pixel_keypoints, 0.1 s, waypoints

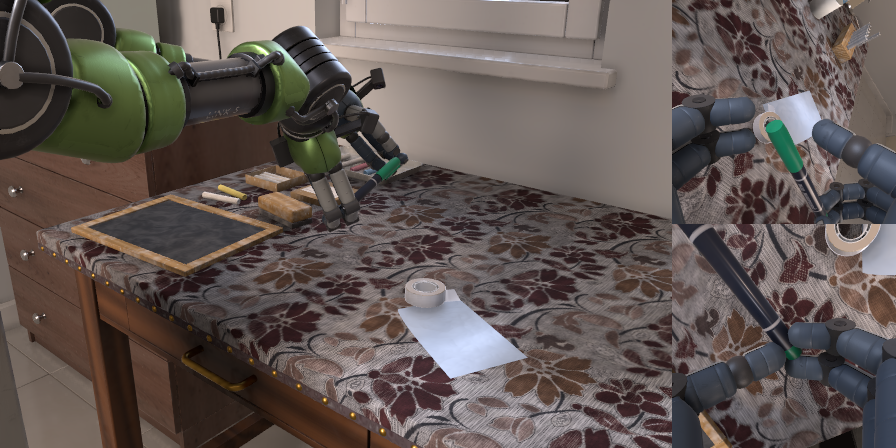R 0 -8 875, 26 78 57, 35 48 -81, 0, tips 0 -8 127, 12 11 131, -12 7 131. L 86 -86 931, 69 65 -33, -17 -29 -94, 35, tips 0 27 129, 12 -26 130, -12 -26 130. Camera 418, -1 -93 -37

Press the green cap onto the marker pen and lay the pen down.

R474371500496485500502496500t500504498i500494497m500499499 L500323502558389500563414505t500500500i500500500m500499500
